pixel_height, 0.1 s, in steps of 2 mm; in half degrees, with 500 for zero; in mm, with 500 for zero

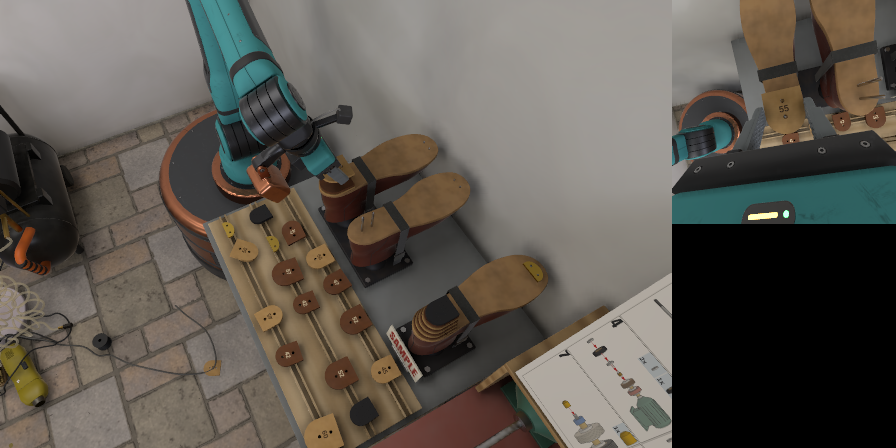R -7 724 554, 41 89 21, 46 -1 -89, 54. Camera 1707, 0 86 50, 100 0 0

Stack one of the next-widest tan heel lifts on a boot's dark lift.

R334172481500500500491
